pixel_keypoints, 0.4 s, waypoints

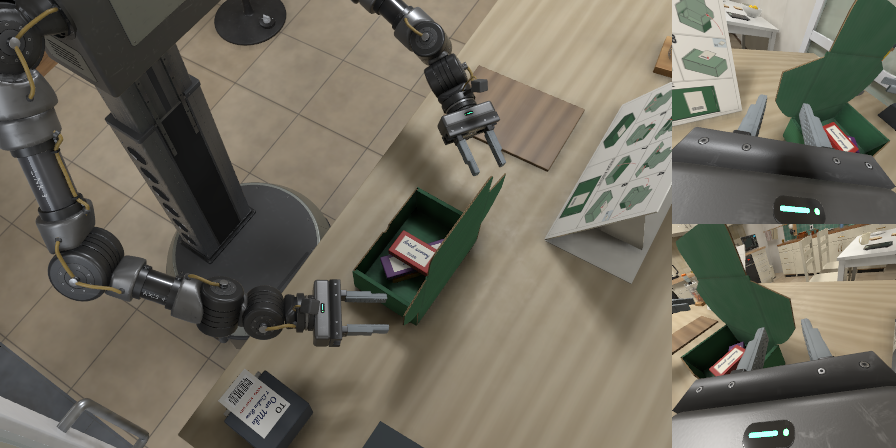R 80 160 1152, 99 2 10, 3 88 -47, 47. L 302 -119 1282, 35 90 -25, -93 33 -14, 47. Base. Camera 1265, -8 -47 -88

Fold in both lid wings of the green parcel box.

R500631504 L636362494641447490673433486 B500500500
